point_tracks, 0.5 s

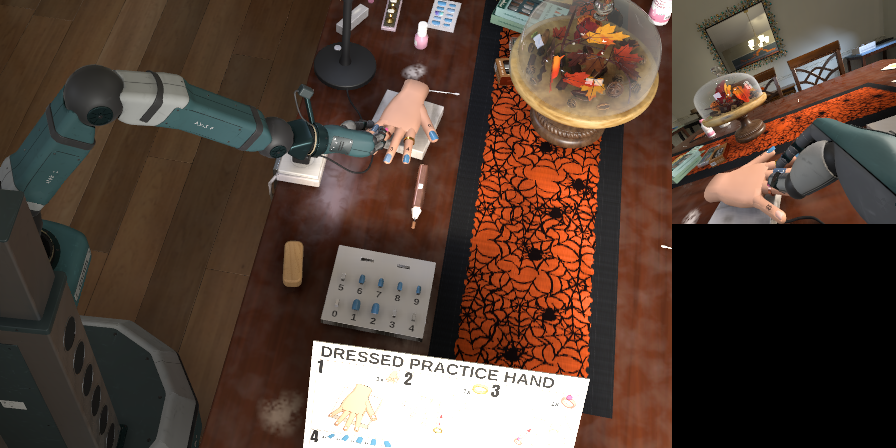R 77 -190 1975, 45 -34 83, 84 46 -27, 2, tips 15 34 124, 16 59 125, 7 44 72. Base. Camera 1615, 2 -58 -81
0: (347.2, 143.7, 1.876)
1: (369.2, 124.6, 1.978)
2: (378.7, 129.4, 1.972)
3: (0.015, 0.034, 0.124)
4: (0.016, 0.059, 0.125)
5: (0.007, 0.044, 0.072)
base: (0.000, 0.000, 0.000)

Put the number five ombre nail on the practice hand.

0: (336.9, 160.6, 1.867)
1: (362.1, 141.4, 1.967)
2: (370.6, 146.2, 1.961)
3: (0.015, 0.036, 0.124)
4: (0.016, 0.058, 0.125)
5: (0.007, 0.044, 0.073)
base: (0.000, 0.000, 0.001)
